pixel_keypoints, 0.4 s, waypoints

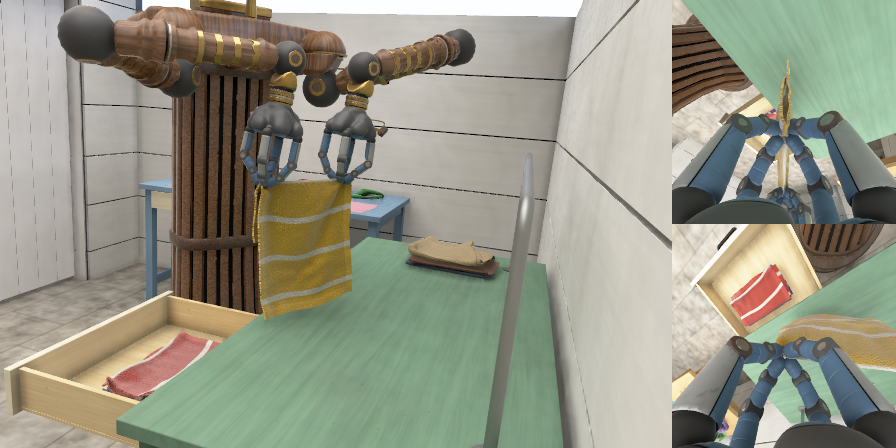R -167 -103 1247, -21 97 12, 97 22 -11, 9, tips 0 -16 176, 15 -2 176, 0 13 175, -10 0 174. L 12 -121 1379, -21 97 12, 97 22 -11, 13, tips 0 17 175, 16 -2 175, -1 -16 175, -15 2 174. Base. Camera 1343, 7 -97 -22

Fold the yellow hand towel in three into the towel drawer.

R438358500425432500432435501t500505497i492502496m500492496r505500497 L513361501508430501501428500t500497499i494502497m501507496r505498497 B500500473
